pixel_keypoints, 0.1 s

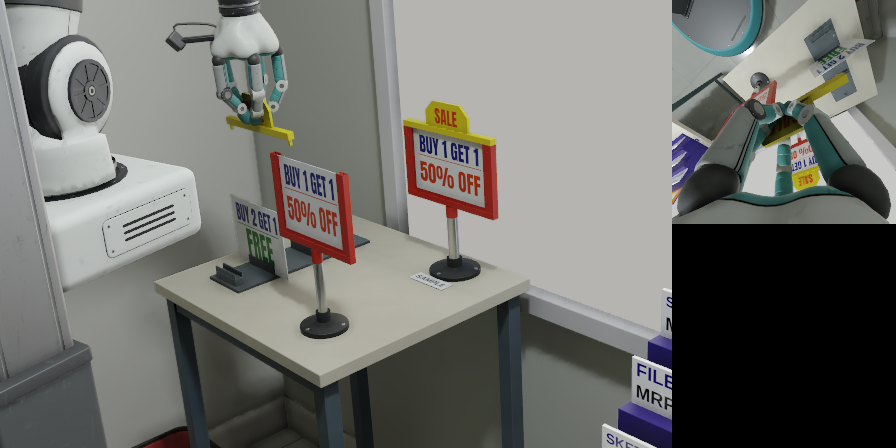R -124 -164 1546, 9 93 36, 78 -29 55, 11, tips 0 -10 146, 10 -3 149, 8 13 146, -9 13 146, -11 -3 148. Base. Camera 707, -9 -93 -36

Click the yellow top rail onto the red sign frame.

R428218473433343475444338471t500503499i493504496m497495498r503495498l507503495
